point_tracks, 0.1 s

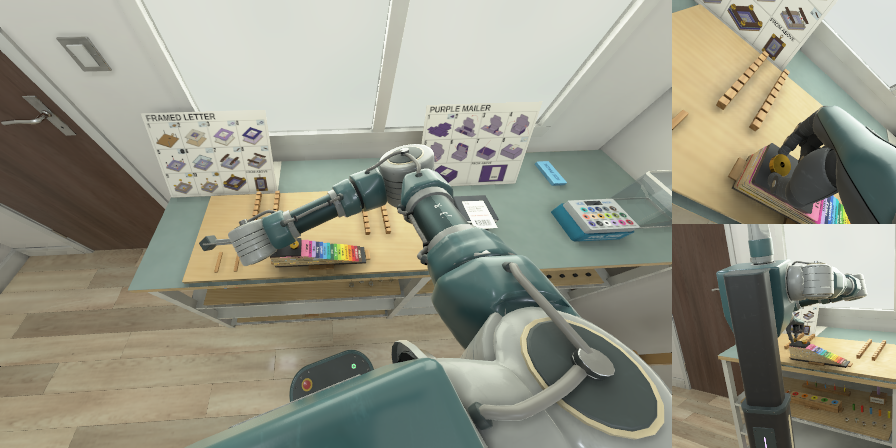R -179 58 646, 0 56 83, -6 -83 56, 11, tips 14 28 124, 15 64 125, 7 45 64, -10 43 56, -22 41 51. Base. Head -18 56. Camera 1467, 0 -56 -83
0: (261.7, 219.3, 0.546)
1: (272.5, 247.9, 0.637)
2: (273.6, 238.4, 0.655)
3: (0.014, 0.028, 0.124)
4: (0.015, 0.064, 0.125)
5: (0.007, 0.045, 0.064)
6: (-0.010, 0.043, 0.056)
7: (-0.022, 0.041, 0.051)
base: (0.000, 0.000, 0.000)
head: (-0.319, 0.977)

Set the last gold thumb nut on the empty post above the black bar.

0: (261.8, 219.6, 0.548)
1: (272.5, 249.1, 0.637)
2: (273.7, 237.7, 0.658)
3: (0.010, 0.024, 0.124)
4: (0.019, 0.068, 0.125)
5: (0.007, 0.045, 0.067)
6: (-0.010, 0.042, 0.059)
7: (-0.022, 0.040, 0.053)
